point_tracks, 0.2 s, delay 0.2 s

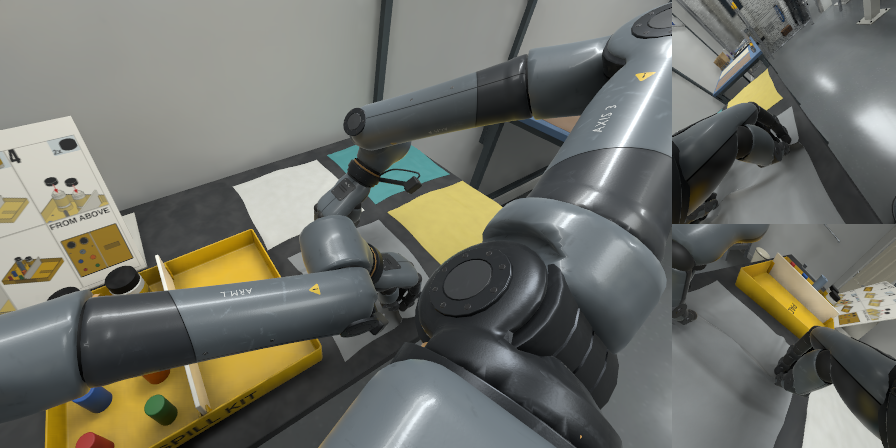R 7 33 660, -1 70 72, -85 37 -37, 0, tips 17 42 123, 24 54 125, 6 51 124, -13 51 121. L 95 142 551, 0 71 70, -85 37 -37, 0, tips 18 -54 120, 25 -67 124, 6 -54 124, -14 -58 121. Base. Head -49 45. Camera 524, 0 -71 -70
0: (339.6, 194.6, 0.574)
1: (342.4, 237.1, 0.664)
2: (334.1, 240.8, 0.656)
3: (0.017, 0.042, 0.123)
4: (0.024, 0.054, 0.125)
5: (0.006, 0.051, 0.124)
6: (-0.013, 0.051, 0.121)
10: (399.9, 261.8, 0.466)
11: (385.6, 308.4, 0.547)
12: (394.8, 302.9, 0.554)
13: (0.018, -0.054, 0.120)
14: (0.025, -0.067, 0.124)
15: (0.006, -0.054, 0.124)
16: (-0.014, -0.058, 0.121)
base: (0.000, 0.000, 0.000)
head: (-0.851, 0.781)

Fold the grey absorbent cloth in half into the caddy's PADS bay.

0: (341.3, 193.6, 0.574)
1: (349.8, 233.4, 0.670)
2: (329.4, 242.7, 0.651)
3: (0.016, 0.020, 0.124)
4: (0.026, 0.073, 0.125)
5: (0.006, 0.073, 0.126)
6: (-0.015, 0.072, 0.122)
10: (399.7, 263.2, 0.468)
11: (385.4, 309.4, 0.549)
12: (394.7, 303.9, 0.556)
13: (0.020, -0.069, 0.112)
14: (0.024, -0.056, 0.121)
15: (0.006, -0.049, 0.121)
head: (-0.850, 0.781)
